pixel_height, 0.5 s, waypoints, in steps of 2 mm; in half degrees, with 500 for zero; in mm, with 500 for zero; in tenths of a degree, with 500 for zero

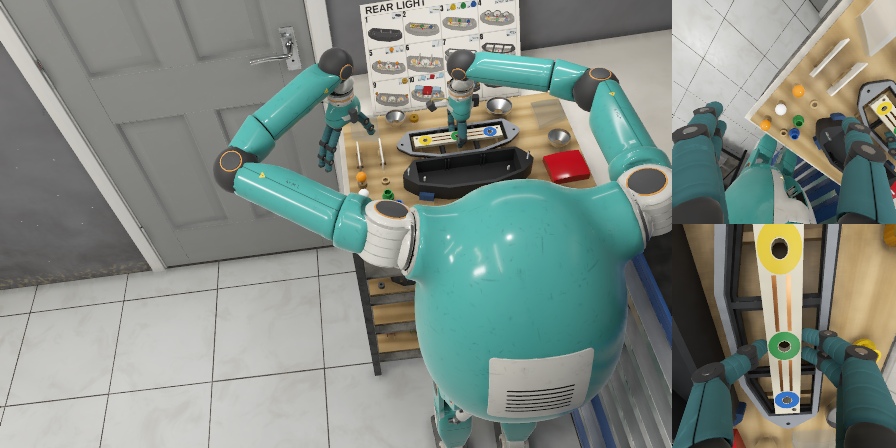R 176 1179 1167, 0 100 2, -7 -2 100, 35, tips 0 -26 145, 12 26 146, -12 26 146. L -102 1039 1024, 0 100 -2, 73 2 68, 126, tips 0 76 146, 12 -74 147, -12 -74 147. Base. Camera 2099, -10 79 61, 99 12 0

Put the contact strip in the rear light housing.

R458133463498499501504t500497500i500501500m500501500 L347146530t500500500i500501500m500500500 B500500500
